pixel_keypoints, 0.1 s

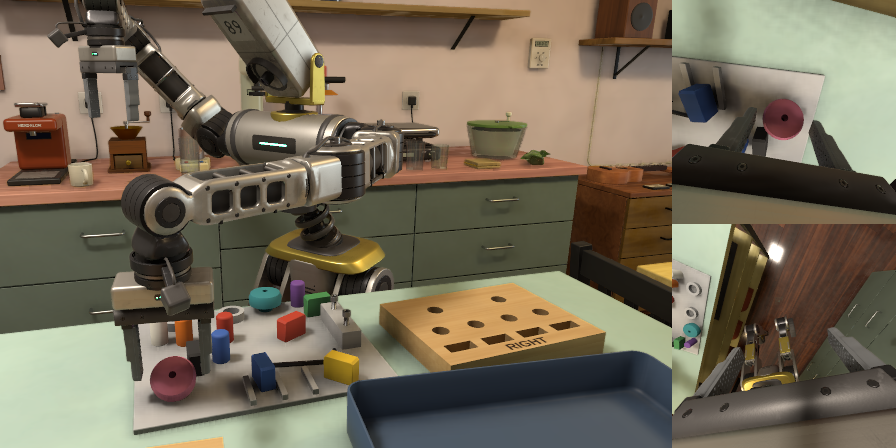R -423 -211 1050, -1 96 27, -83 -16 54, 110. L -204 175 686, -2 94 34, -98 5 -20, 70. Base. Camera 408, 1 -96 -27

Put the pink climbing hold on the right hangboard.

R271234500 L329590504299725503374714503
